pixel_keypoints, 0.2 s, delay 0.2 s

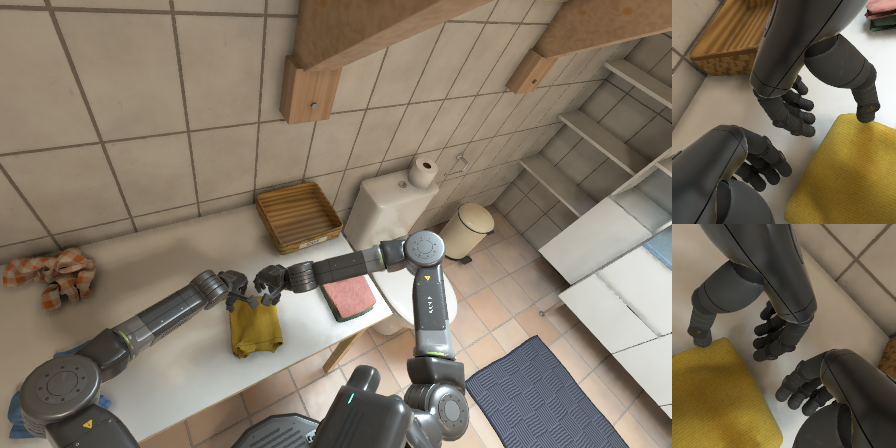R -207 214 1002, -21 69 69, -72 -58 37, 45, tips 15 17 125, 21 76 126, 4 77 125, -12 78 121, -28 79 109. L -292 221 973, -19 69 70, -22 66 -72, 46, tips 15 -16 124, 21 -77 125, 4 -78 125, -12 -78 122, -28 -80 109. Base. Camera 994, 23 -60 -76

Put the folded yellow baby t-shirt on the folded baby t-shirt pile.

R434572515437615516425596512t500500500i500501500m500499500r500500500l500501500 L400577516396628512407596517t500500500i500500500m500500500l500500500 B500500500
